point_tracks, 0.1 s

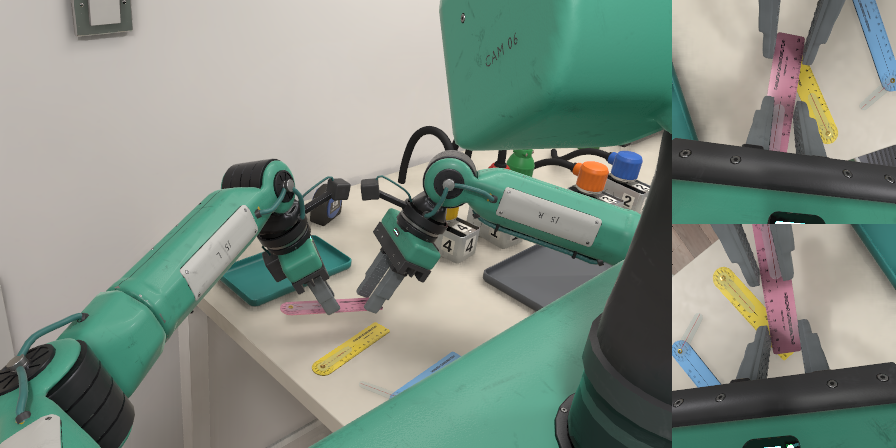R 50 105 985, -51 80 31, -26 -48 84, 29. L -12 106 962, 41 72 56, 26 50 -83, 21. Camera 626, 7 -87 -48
0: (414.0, 229.4, 0.948)
1: (374.2, 305.0, 0.964)
2: (364.1, 285.8, 1.005)
10: (288.9, 238.1, 0.894)
11: (330.1, 306.3, 0.945)
12: (323.0, 289.3, 0.979)

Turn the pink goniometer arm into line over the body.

0: (414.1, 229.3, 0.948)
1: (371.1, 299.1, 0.976)
2: (367.0, 291.2, 0.993)
10: (289.2, 238.3, 0.894)
11: (330.4, 306.8, 0.944)
12: (323.5, 289.8, 0.978)
